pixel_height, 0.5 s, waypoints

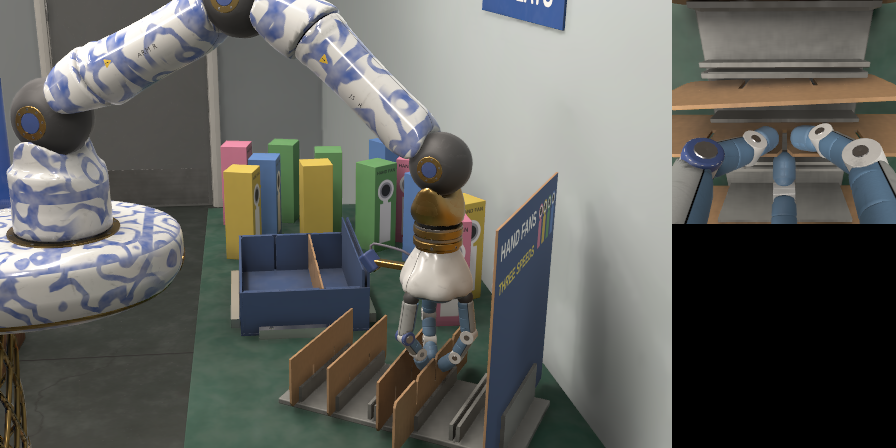R 123 495 985, 0 100 0, 84 0 55, 13, tips 0 -14 147, 13 7 147, -13 7 147. Base. Camera 569, 0 31 95, 100 0 0

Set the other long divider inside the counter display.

R432356074500500500487t500507498i489494497m508495497 B500500500
